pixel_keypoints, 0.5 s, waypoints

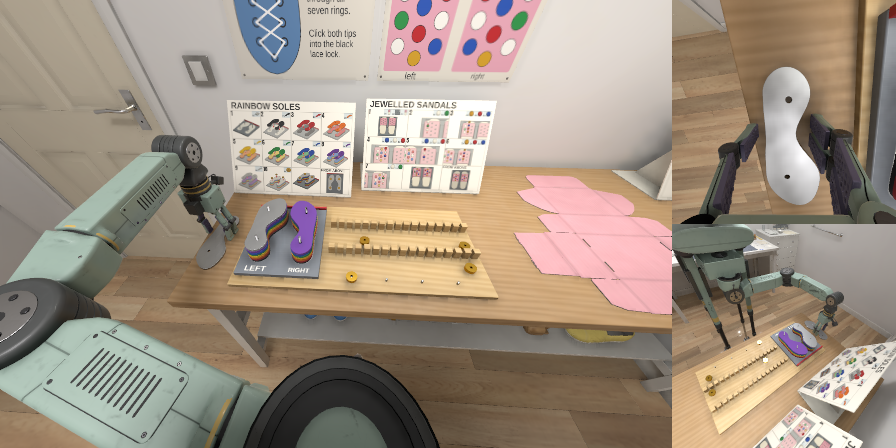R -342 17 660, 0 71 71, 98 14 -14, 64. Base. Head 3 45. Camera 496, 0 -71 -71

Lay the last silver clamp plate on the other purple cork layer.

R367459500378506495390508505 B500500500
